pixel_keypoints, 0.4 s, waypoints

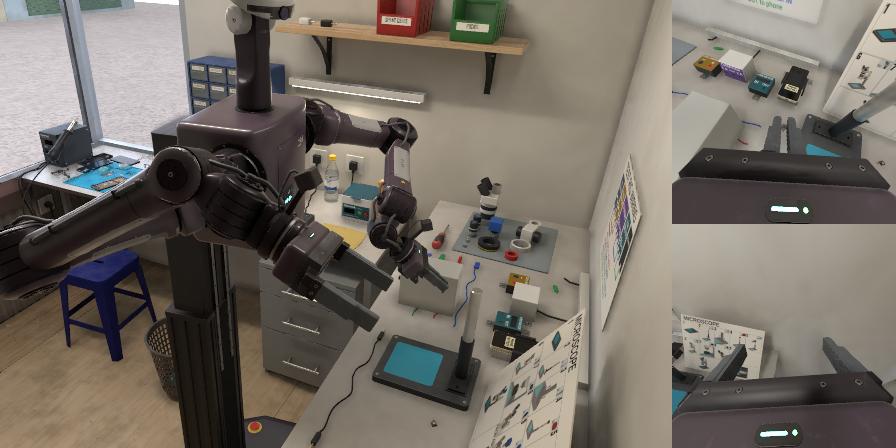R 48 91 646, 84 54 -6, -24 26 -94, 110. L 265 150 1307, 74 62 24, -10 46 -88, 8. Base. Camera 904, 3 -89 -46

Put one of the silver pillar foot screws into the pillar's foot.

R457531499546582499528644499 L564614445599670434600662429 B500500500
